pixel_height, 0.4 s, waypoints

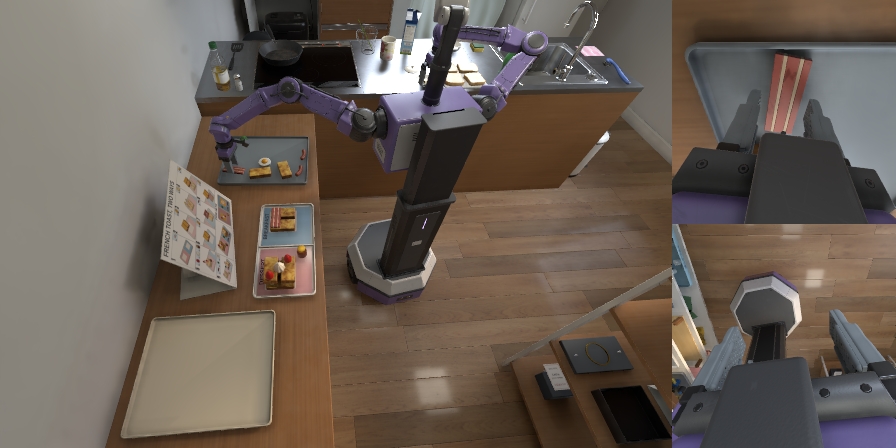R 457 766 1403, 0 100 0, 97 0 25, 94. L -450 1010 1074, 0 100 0, 16 0 99, 49. Base. Camera 1044, 2 80 60, 100 -2 0

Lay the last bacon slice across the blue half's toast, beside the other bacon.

R430080278 L233168018501499499493 B500500500
